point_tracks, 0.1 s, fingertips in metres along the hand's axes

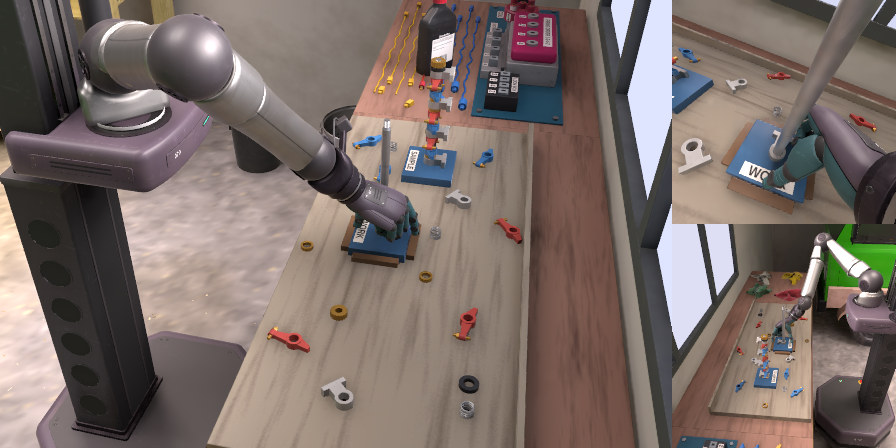R 93 4 1351, 9 53 84, 97 13 -18, 64, tips 15 -8 124, 15 97 126, 6 44 74, -10 40 66, -21 39 60. Base. Camera 864, 0 -81 -59
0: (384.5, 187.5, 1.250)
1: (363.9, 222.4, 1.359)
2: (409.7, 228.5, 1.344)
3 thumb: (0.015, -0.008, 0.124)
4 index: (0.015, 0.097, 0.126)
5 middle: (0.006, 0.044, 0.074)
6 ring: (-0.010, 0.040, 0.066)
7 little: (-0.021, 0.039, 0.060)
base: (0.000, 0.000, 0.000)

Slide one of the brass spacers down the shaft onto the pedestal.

0: (380.7, 178.3, 1.236)
1: (363.9, 215.0, 1.343)
2: (401.5, 219.6, 1.331)
3 thumb: (0.015, 0.004, 0.124)
4 index: (0.015, 0.086, 0.119)
6 ring: (-0.010, 0.041, 0.066)
